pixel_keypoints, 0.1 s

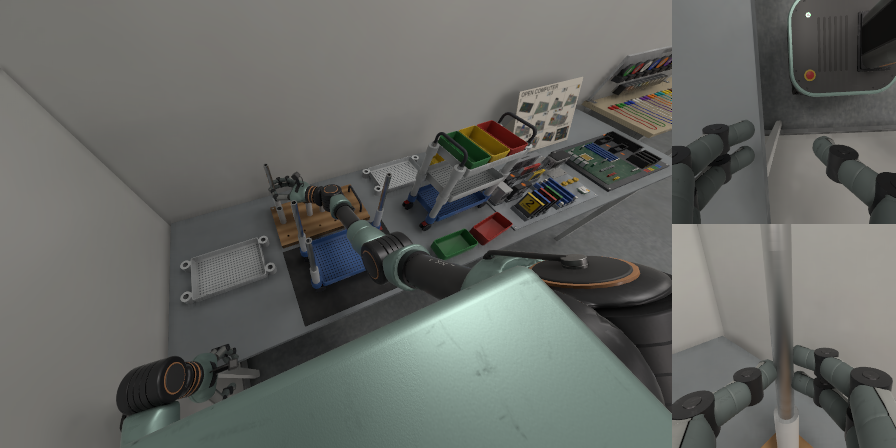R -226 -134 820, -91 -21 36, 39 -76 52, 8, tips 0 -13 145, 12 13 147, -12 12 147. L -272 382 576, 13 49 86, 28 82 -51, 46, tips 0 32 146, 12 -31 147, -12 -31 147. Base. Head -22 55. Camera 755, 0 -57 -82

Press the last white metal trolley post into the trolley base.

R466452498437446502439441495t500535477i500470484m500471484 L364727500395739504394700497t500500500i500499500m500500500 B500500500 E500500
